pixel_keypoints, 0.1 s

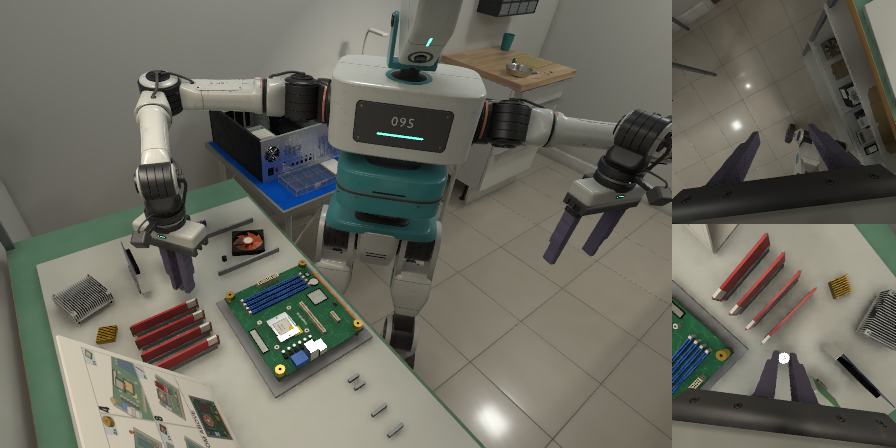R -326 128 844, -7 78 62, -95 -23 19, 18. L 470 56 789, -7 78 62, -95 14 -28, 90. Base. Camera 703, 7 -78 -63

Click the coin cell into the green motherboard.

R359512491371579494364574491 L761468499
